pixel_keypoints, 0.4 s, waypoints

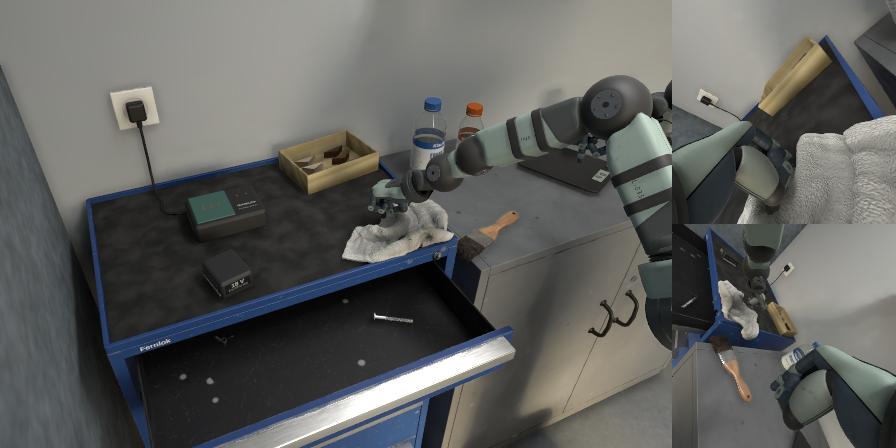R 479 -128 1024, -16 73 67, -86 -43 27, 0, tips 18 37 68, 15 40 105, 5 36 62, -8 34 56. L 101 -19 1113, -14 72 68, 81 48 -34, 0, tips 18 -37 67, 15 -40 105, 5 -36 62, -8 -34 56. Camera 806, 0 -79 -61

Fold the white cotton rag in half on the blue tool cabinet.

R775320500748404500738398500t500501499i500500500m500500500r500500500 L554423507t500499500m500500500r500500500
